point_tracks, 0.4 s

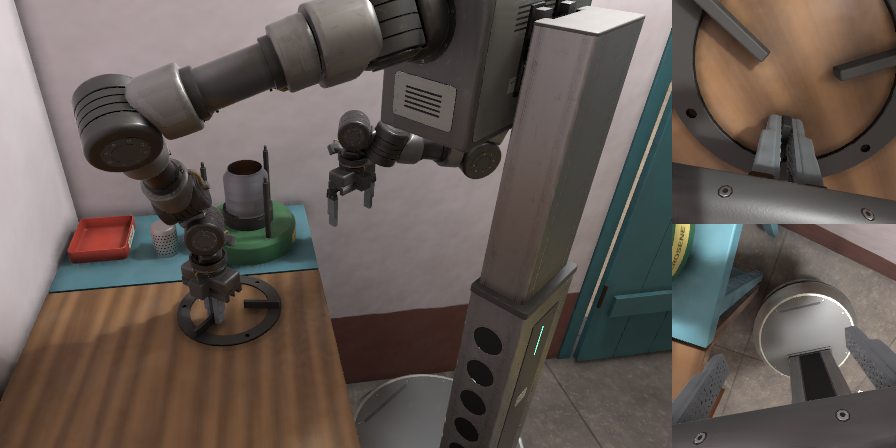R 36 -30 1269, -2 84 54, 71 -37 60, 110. L -244 185 1072, -2 84 54, 87 28 -41, 8. Base. Camera 756, 2 -84 -54
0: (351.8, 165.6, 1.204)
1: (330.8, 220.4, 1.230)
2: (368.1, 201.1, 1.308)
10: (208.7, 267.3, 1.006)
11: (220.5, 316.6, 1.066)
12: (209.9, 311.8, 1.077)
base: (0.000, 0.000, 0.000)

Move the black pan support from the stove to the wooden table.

0: (352.0, 165.5, 1.204)
1: (330.9, 220.3, 1.230)
2: (368.2, 201.0, 1.308)
10: (209.1, 266.9, 1.006)
11: (225.1, 318.3, 1.061)
12: (206.1, 309.6, 1.081)
